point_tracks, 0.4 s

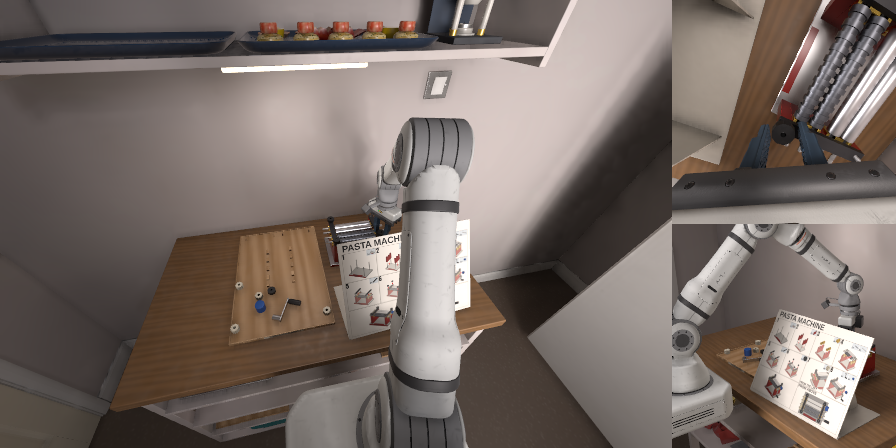R 164 27 880, 0 75 66, -66 -50 56, 33. Base. Camera 1608, 0 -74 -67
0: (384.5, 204.2, 0.800)
1: (385.8, 234.4, 0.865)
2: (374.6, 226.9, 0.894)
base: (0.000, 0.000, 0.000)

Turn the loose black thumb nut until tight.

0: (384.5, 204.4, 0.798)
1: (382.5, 231.9, 0.874)
2: (377.8, 229.3, 0.884)
